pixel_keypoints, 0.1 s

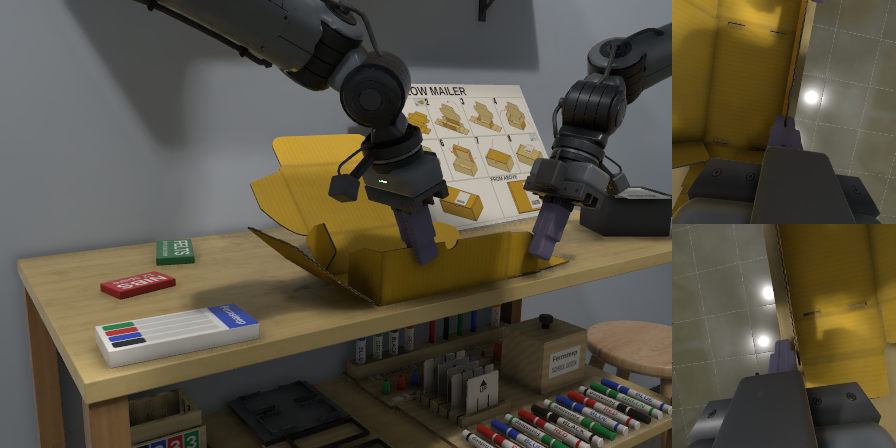R 281 34 871, -36 93 -4, -54 -17 82, 0. L 106 33 777, 30 86 41, 54 20 -82, 2. Base. Camera 254, 0 -98 -21

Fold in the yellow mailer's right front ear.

R713410528690530527677525530 L560407501590542503580536499 B500500500
